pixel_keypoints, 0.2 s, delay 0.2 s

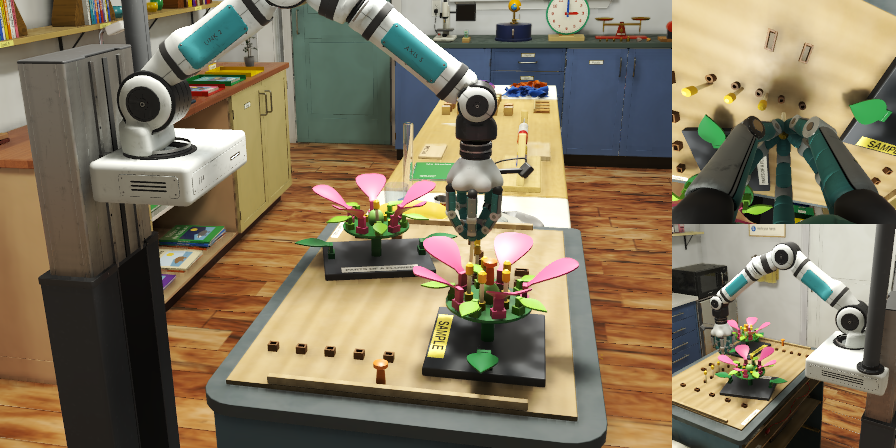R 265 14 1511, 3 94 33, -77 23 -60, 7, tips 0 -11 147, 11 -3 146, 6 9 148, -8 10 147, -12 -4 146. Base. Camera 634, -3 -94 -33

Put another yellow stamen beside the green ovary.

R605353522608440519600443522t500512493i486504491m490485488r511486490l515505491 B500500500
